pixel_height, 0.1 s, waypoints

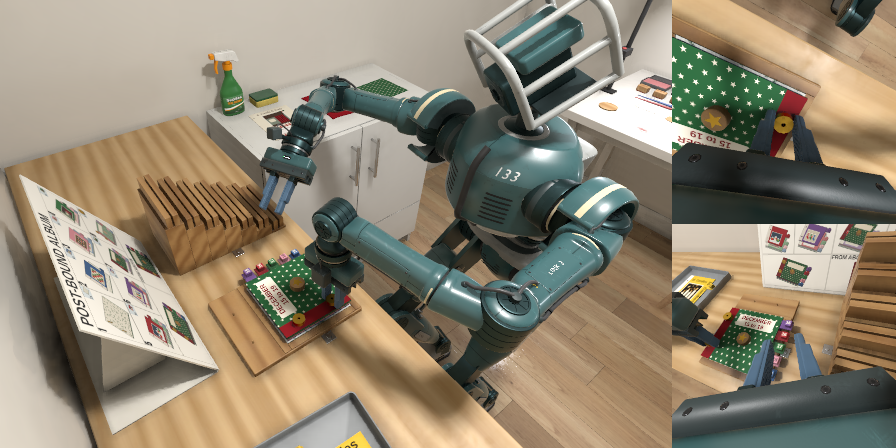R -124 602 721, -34 58 -74, -91 0 42, 28. L 10 696 551, 0 100 0, 75 0 -66, 24. Base. Camera 749, 2 67 74, 100 -2 0

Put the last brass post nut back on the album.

R271206145 L332297053501585501496 B500500500
